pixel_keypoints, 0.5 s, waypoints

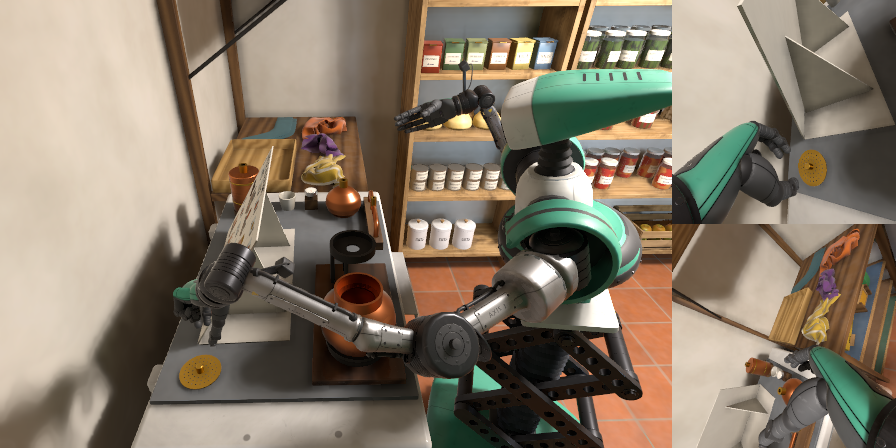R 219 -314 1244, -80 42 -42, -50 -9 86, 96, tips 15 -12 123, 21 106 124, 4 106 125, -13 107 122, -28 104 102. L -230 189 757, -18 88 43, 56 45 -69, 37, tips 15 -21 124, 24 -73 125, 6 -73 125, -10 -40 66, -22 -40 59. Base. Camera 1564, 0 -83 -55

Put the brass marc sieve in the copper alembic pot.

R601322500 L366612562368704557356672557t500501500i500500500m500500500r500500500l500500500 B500500500
